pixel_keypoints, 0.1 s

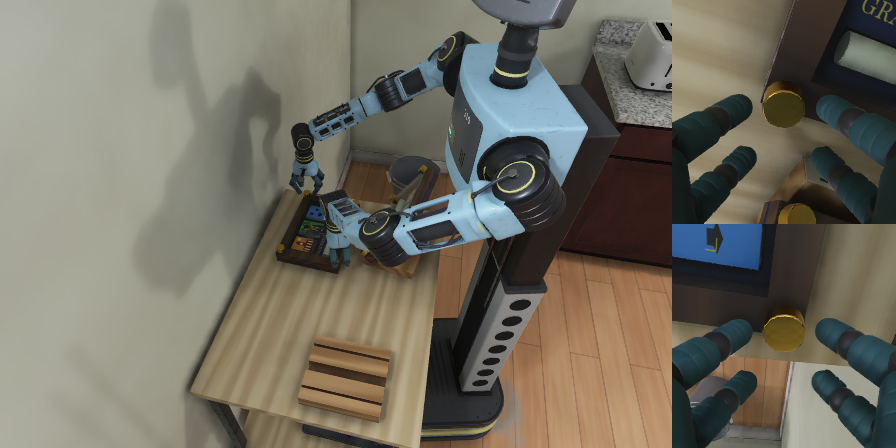R -98 -126 1525, 3 65 76, -99 -7 10, 36, tips 18 -26 131, 19 26 131, -19 26 131, -19 -26 131. L 13 97 1312, 7 68 73, -6 -73 69, 36, tips 19 26 131, 19 -26 131, -19 -26 131, -19 25 131. Base. Camera 1089, -2 -68 -73

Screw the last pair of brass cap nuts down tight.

R466407499473442506462450491i500500500m500500500r500499500 L500504505494534504509552509t500500500i500499500m500500500r500500500 B500500500
